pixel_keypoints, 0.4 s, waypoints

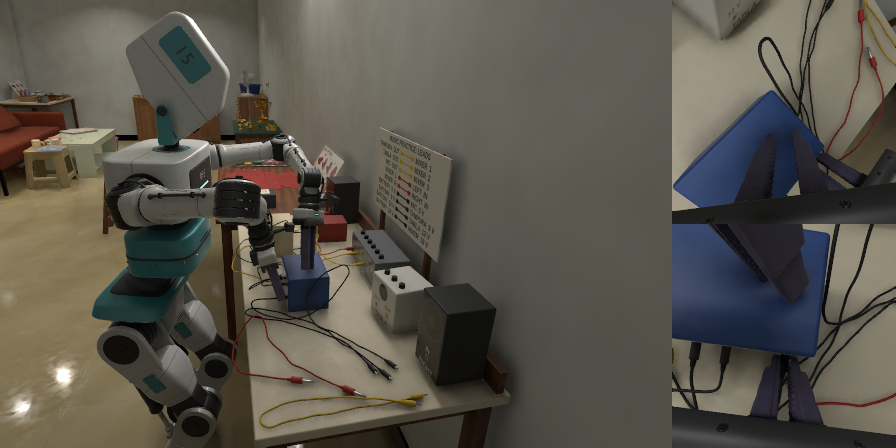R -164 209 1227, 22 89 41, 23 36 -90, 11. L -85 123 1236, -3 100 -1, -35 -2 -94, 23. Base. Camera 696, 4 -93 -36

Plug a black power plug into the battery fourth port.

R432552499443601496443607503 L472506505467567501474565507 B500500500
